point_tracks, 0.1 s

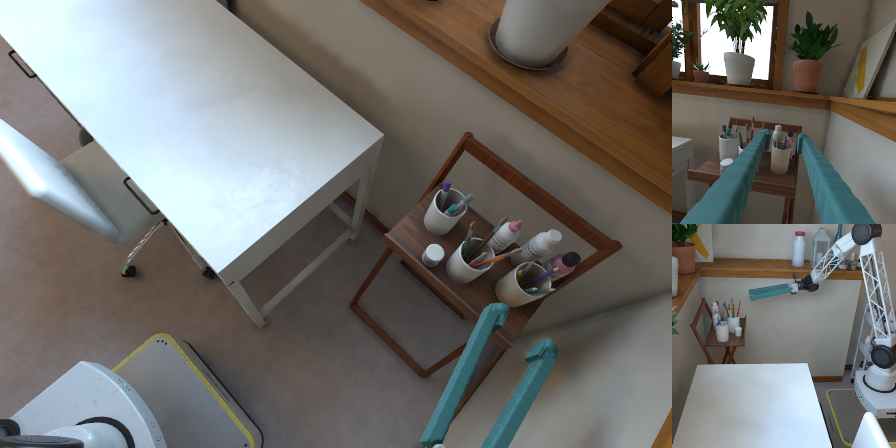R 323 196 674, 63 -58 51, 76 61 -23, 70. Camera 873, 5 -42 -91
0: (488.7, 388.3, 0.613)
1: (495.6, 316.8, 0.684)
2: (539.2, 351.0, 0.664)

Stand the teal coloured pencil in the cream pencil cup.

done
